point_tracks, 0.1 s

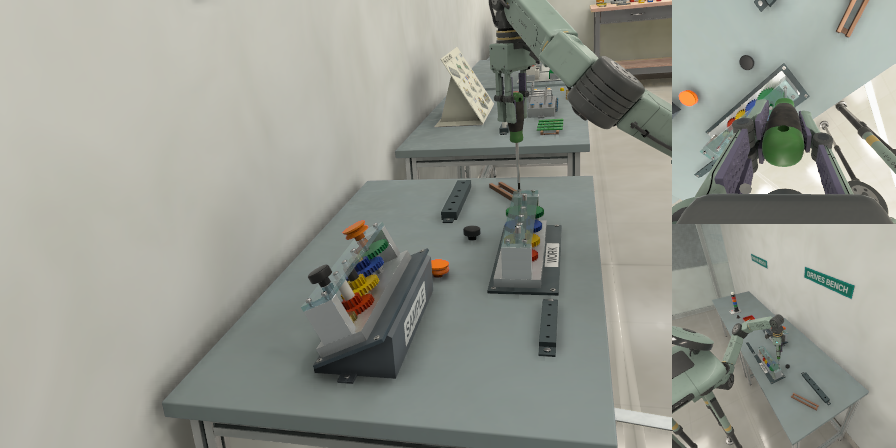R 383 -241 1493, 11 94 32, 84 -26 48, 33. Base. Camera 568, -11 -94 -32
0: (511.5, 53.9, 1.455)
1: (504.6, 113.1, 1.480)
2: (522.1, 108.6, 1.505)
base: (0.000, 0.000, 0.000)

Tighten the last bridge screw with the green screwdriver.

0: (511.9, 53.0, 1.452)
1: (510.9, 111.0, 1.483)
2: (515.7, 109.2, 1.497)
